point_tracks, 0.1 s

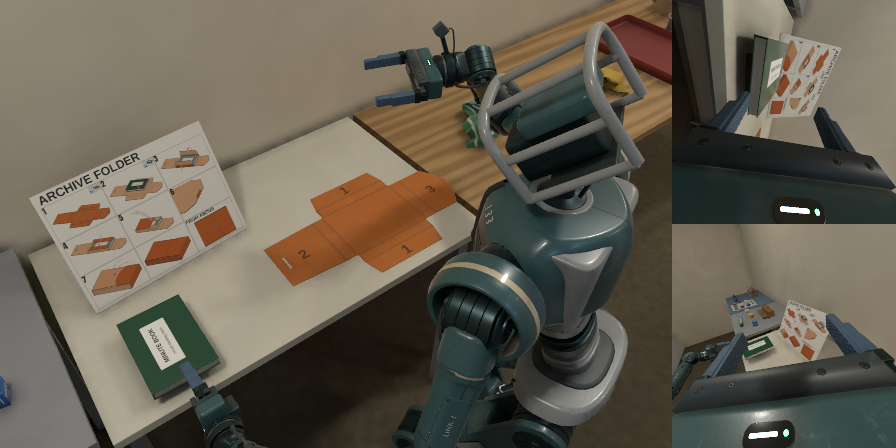R 79 -281 1172, -98 17 -4, -16 -76 63, 110. L -267 305 1114, -56 -43 71, -13 -80 -59, 90. Base. Camera 1098, -3 -71 -70
0: (434.1, 70.9, 1.177)
1: (381.7, 101.5, 1.131)
2: (368.5, 61.6, 1.213)
10: (219.7, 428.0, 1.029)
11: (184.8, 365.7, 1.082)
12: (200.8, 403.0, 1.147)
base: (0.000, 0.000, 0.000)

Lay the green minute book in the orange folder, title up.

10: (219.1, 426.9, 1.046)
11: (184.8, 365.6, 1.099)
12: (200.5, 402.4, 1.164)
